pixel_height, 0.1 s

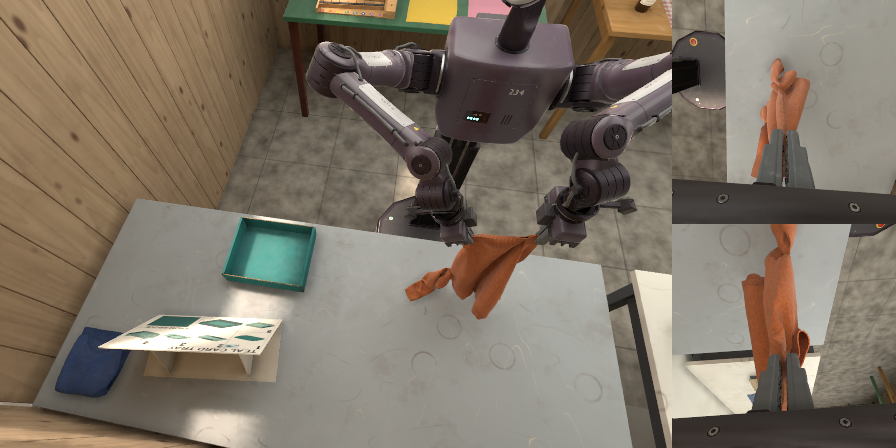R 297 813 394, 53 84 -7, 15 -1 99, 5. L 428 734 354, 0 100 0, -17 0 -99, 2. Base. Camera 1231, -2 88 47, 100 3 0

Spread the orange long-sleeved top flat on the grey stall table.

R471239404497499484495 L539236499500500500498 B500500500
